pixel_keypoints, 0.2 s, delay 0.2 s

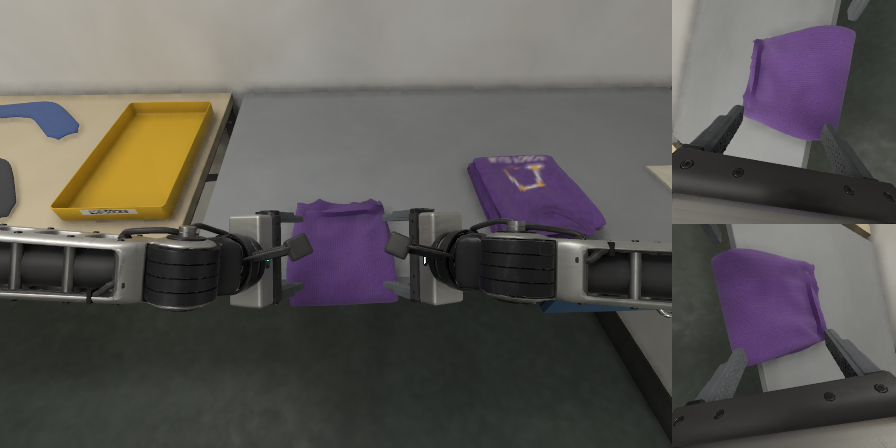R 87 43 502, -41 1 91, -2 -100 0, 94. L -64 45 499, 38 0 92, 1 100 0, 94. Base. Head 0 49. Camera 1302, 0 -66 -75

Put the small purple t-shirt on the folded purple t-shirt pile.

R610639482551629507554531447 L415644483465631507462533448 E499499
